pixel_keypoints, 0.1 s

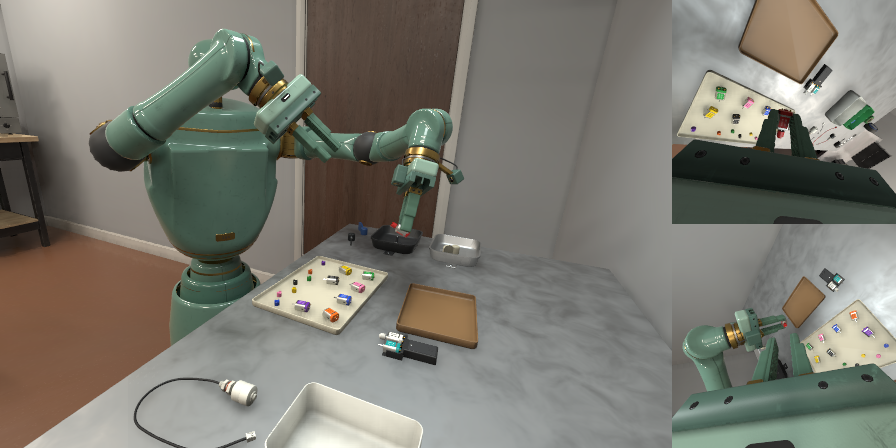R -13 -129 595, 72 68 16, -61 72 -33, 18. L 134 4 669, -27 95 -14, 5 -14 -99, 19. Camera 358, 4 -95 -30

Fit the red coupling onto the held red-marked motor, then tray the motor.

R440312500498377500485399500 L583425497572511519571513491
